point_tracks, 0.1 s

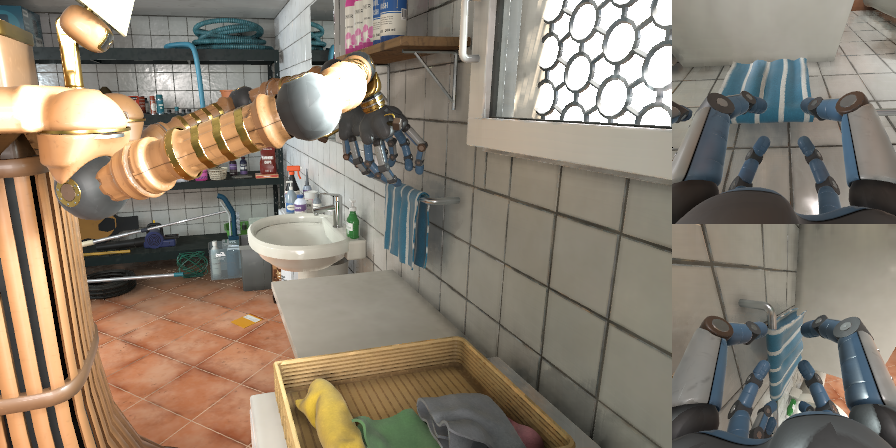R 172 -134 1252, 42 84 34, -80 17 58, 71, tips 0 -45 179, 45 0 179, 0 46 179, -46 0 179. L 119 -174 1417, 43 84 33, -77 16 62, 72, tips 0 46 179, 46 0 179, 0 -46 179, -46 0 179. Base. Camera 611, -1 -97 -25
0: (383.3, 129.5, 1.212)
1: (417.0, 167.1, 1.226)
2: (386.1, 175.4, 1.279)
3: (0.000, -0.045, 0.179)
4: (0.045, 0.000, 0.179)
5: (0.000, 0.046, 0.179)
6: (-0.046, 0.000, 0.179)
10: (358.6, 126.9, 1.378)
11: (363.0, 167.3, 1.445)
12: (388.7, 160.1, 1.389)
13: (0.000, 0.046, 0.179)
14: (0.046, 0.000, 0.179)
15: (0.000, -0.046, 0.179)
16: (-0.046, 0.000, 0.179)
base: (0.000, 0.000, 0.000)

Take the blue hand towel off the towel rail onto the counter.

0: (384.1, 128.2, 1.222)
1: (418.0, 165.3, 1.235)
2: (387.2, 173.8, 1.288)
10: (360.7, 126.3, 1.373)
11: (365.5, 166.9, 1.440)
12: (391.9, 158.6, 1.386)
base: (0.000, 0.000, 0.001)
